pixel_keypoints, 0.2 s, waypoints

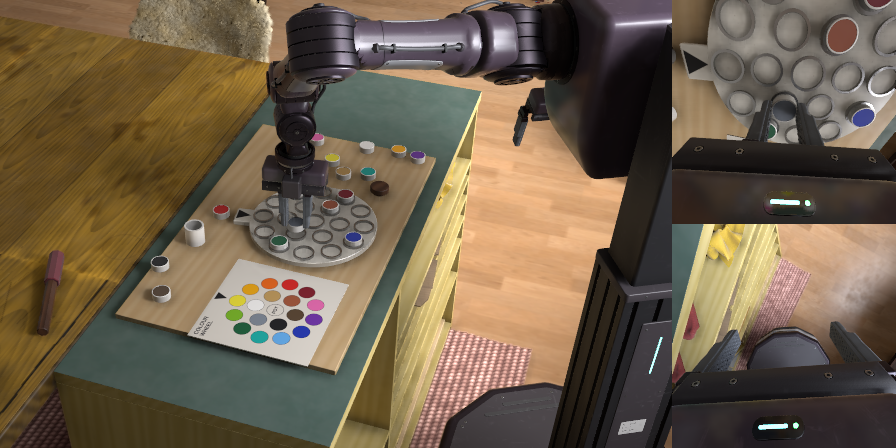R 423 -177 1914, -8 60 79, 98 -10 17, 110. L -73 -9 1729, -2 80 61, 99 11 -11, 29. Base. Camera 1100, 2 -80 -61

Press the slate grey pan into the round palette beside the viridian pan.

R723305500 L459413500470495500449492499 B500500500
